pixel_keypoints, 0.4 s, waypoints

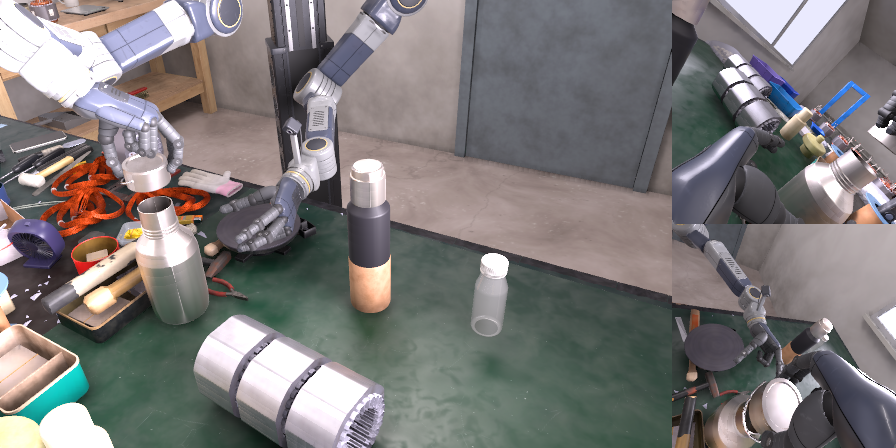R -288 -89 826, 5 84 55, 97 -17 17, 60, tips 16 9 124, 24 84 125, 7 83 125, -10 43 57, -22 41 52. L -175 1 941, -89 42 -20, -40 -48 78, 96, tips 15 12 123, 23 -106 124, 7 -106 125, -10 -41 66, -22 -39 59. Camera 646, -5 -84 -55

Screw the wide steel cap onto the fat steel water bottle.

R291297500289416502334407499t499504500i499498500m500497499r500499503l501499502 L461457501391476501408525501t500500500i500500500m500500500r500500500l500500500
